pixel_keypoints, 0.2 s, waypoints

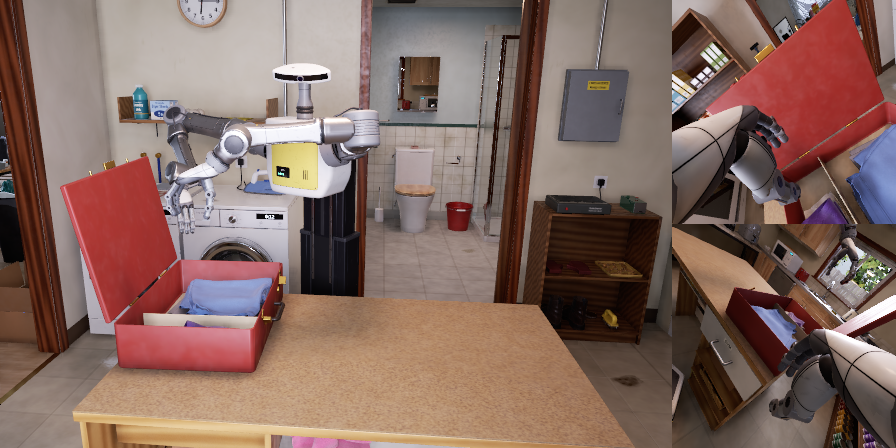R -544 16 1953, 4 99 14, 36 12 -93, 44, tips 14 21 134, 25 81 135, 6 81 135, -11 82 132. L -387 -33 1419, -12 96 26, 99 13 -2, 65, tips 12 -10 134, 25 -91 135, 7 -91 135, -12 -91 132. Base. Camera 729, 1 -96 -27

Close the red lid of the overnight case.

R350457500352504502354507497t500500500i500500500r500500500 L357408502368476502340470502t500500500i500499500m500499500r500500500 B500500500
